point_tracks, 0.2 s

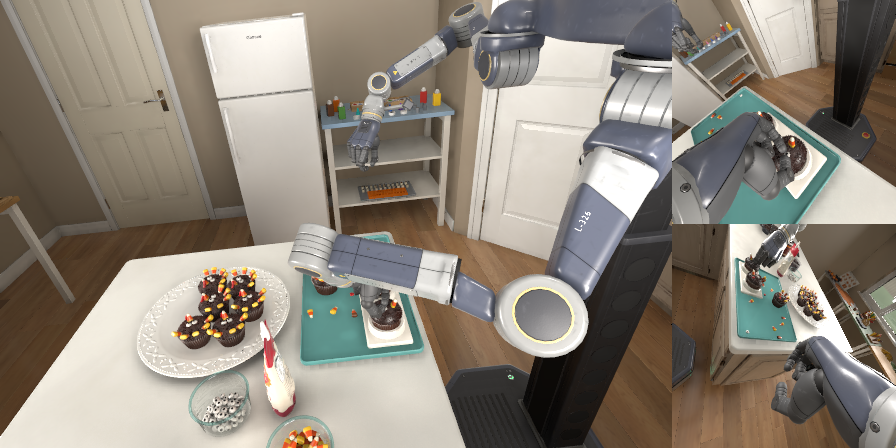R 97 -161 1076, 9 85 52, -53 48 -70, 9, tips 18 30 107, 18 64 108, 6 43 74, -10 41 66, -22 39 60. L 92 164 706, 34 87 36, -37 47 -80, 0, tips 17 -35 106, 19 -55 108, 7 -43 69, -9 -41 61, -21 -40 55. Base. Camera 575, -10 -85 -52
0: (365.8, 128.1, 1.014)
1: (370.1, 166.5, 1.086)
2: (365.5, 170.2, 1.066)
3: (0.018, 0.030, 0.107)
4: (0.018, 0.064, 0.108)
5: (0.006, 0.043, 0.074)
6: (-0.010, 0.041, 0.066)
7: (-0.022, 0.039, 0.060)
10: (363.4, 255.9, 0.663)
11: (381.1, 311.5, 0.698)
12: (383.8, 304.7, 0.714)
13: (0.017, -0.035, 0.106)
14: (0.019, -0.055, 0.108)
15: (0.007, -0.043, 0.069)
16: (-0.009, -0.041, 0.061)
17: (-0.021, -0.040, 0.055)
base: (0.000, 0.000, 0.000)

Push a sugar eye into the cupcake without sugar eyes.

0: (365.8, 128.1, 1.014)
1: (370.1, 166.5, 1.086)
2: (365.4, 170.2, 1.066)
3: (0.018, 0.029, 0.107)
4: (0.017, 0.064, 0.108)
6: (-0.010, 0.041, 0.065)
7: (-0.021, 0.039, 0.060)
10: (363.4, 256.0, 0.663)
11: (381.1, 311.6, 0.698)
12: (383.8, 304.8, 0.714)
14: (0.019, -0.054, 0.108)
15: (0.007, -0.043, 0.068)
16: (-0.010, -0.041, 0.061)
